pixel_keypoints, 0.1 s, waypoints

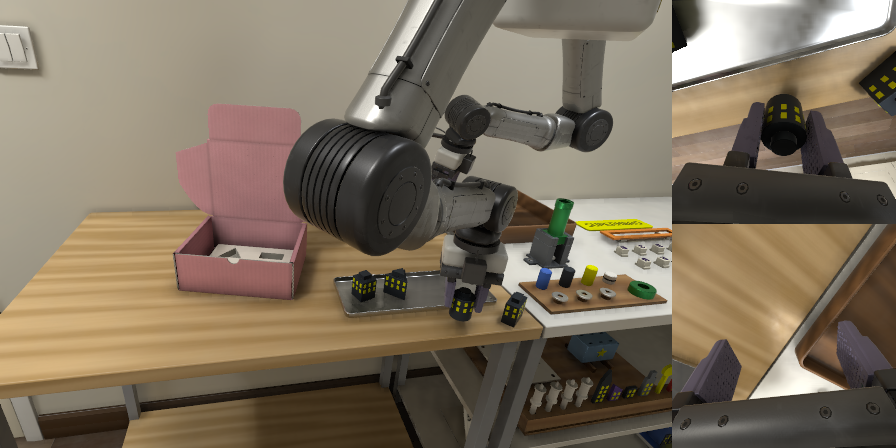R 253 -94 946, -14 76 63, 56 -47 69, 94. L 217 126 674, -5 91 42, 97 14 -19, 37. Base. Camera 1239, 5 -91 -41

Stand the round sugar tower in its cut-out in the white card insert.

R621373499 L597469488601569496570566482 B500500500
